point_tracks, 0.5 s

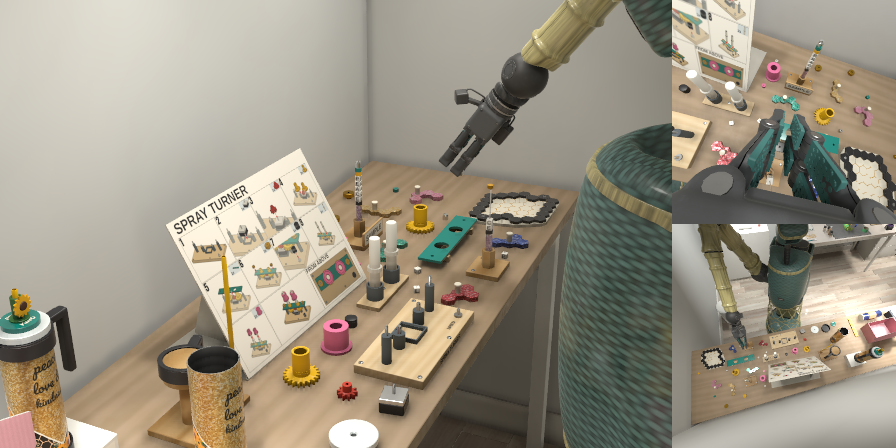R 239 -127 1921, -49 65 58, 45 -38 81, 11. Base. Camera 926, -3 -91 -41
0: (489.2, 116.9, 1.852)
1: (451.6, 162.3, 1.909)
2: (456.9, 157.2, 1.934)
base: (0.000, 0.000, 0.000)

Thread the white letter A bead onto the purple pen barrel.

0: (514.8, 127.2, 1.841)
1: (477.2, 172.5, 1.900)
2: (480.0, 169.1, 1.916)
